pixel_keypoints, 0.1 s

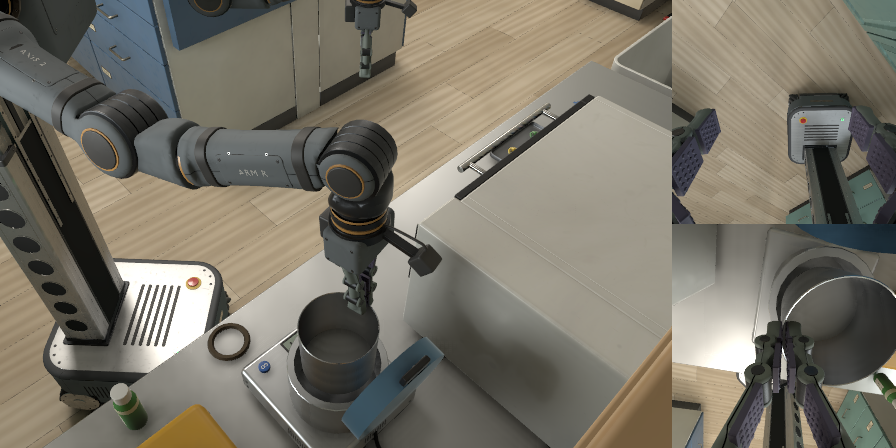R 32 96 751, 4 70 71, -59 59 -55, 2. L 65 -360 1285, -1 66 75, -4 75 -66, 106. Camera 844, 1 -66 -75

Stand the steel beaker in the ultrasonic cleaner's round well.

R522549549526630541520643545 L531181500528281500528233500
